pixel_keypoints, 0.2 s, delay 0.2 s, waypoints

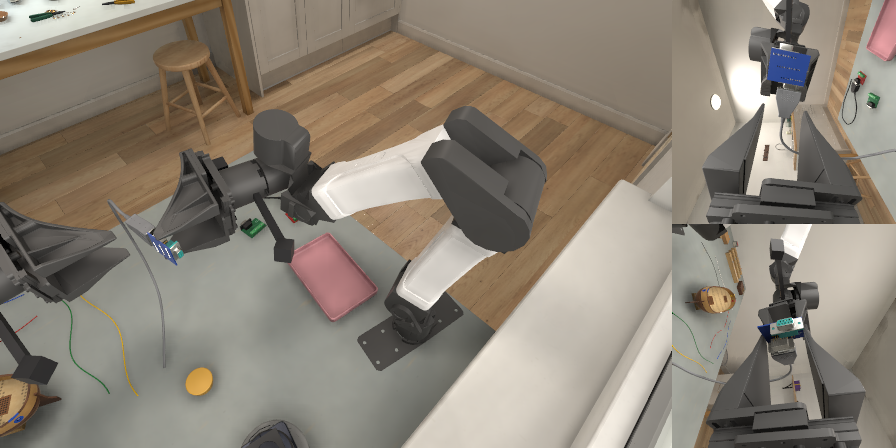R -206 23 456, -83 39 -41, 15 -54 -82, 44. L -270 30 444, 72 -55 43, -15 48 86, 44. Camera 639, 0 -62 -78

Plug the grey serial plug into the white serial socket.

R422474500340545499328513516 L162635497282553497262519497
